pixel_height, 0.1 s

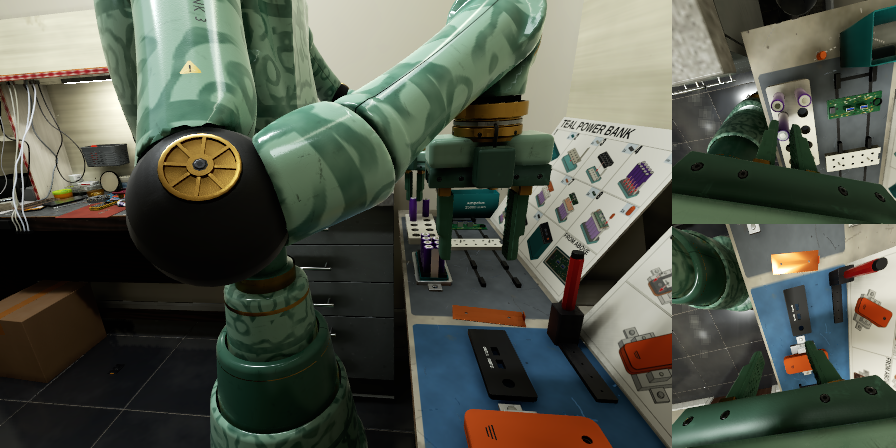R 146 162 357, 0 100 0, 99 0 -14, 57. L 195 255 908, 1 100 0, 84 0 -54, 17. Base. Camera 338, -2 33 94, 100 6 0

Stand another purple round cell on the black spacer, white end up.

R476246176500500500500 L415192098500504500490 B500500500
